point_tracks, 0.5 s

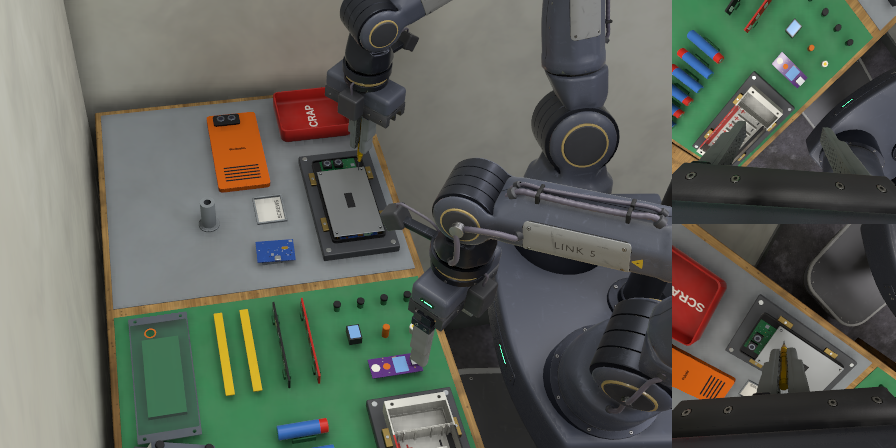R 38 -125 1420, -4 67 74, 79 48 -39, 7. L 130 126 1123, -4 67 74, 64 -55 53, 88. Base. Camera 1069, 4 -67 -74
0: (365.3, 78.1, 1.332)
1: (353.0, 136.5, 1.426)
2: (367.4, 144.5, 1.415)
10: (457.8, 264.5, 1.033)
11: (469.3, 301.5, 1.151)
12: (416.6, 356.5, 1.094)
base: (0.000, 0.000, 0.000)

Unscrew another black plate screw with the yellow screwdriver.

0: (364.7, 77.1, 1.334)
1: (354.6, 134.5, 1.430)
2: (364.6, 143.6, 1.417)
10: (458.0, 264.6, 1.033)
11: (469.5, 301.5, 1.151)
12: (416.7, 356.6, 1.094)
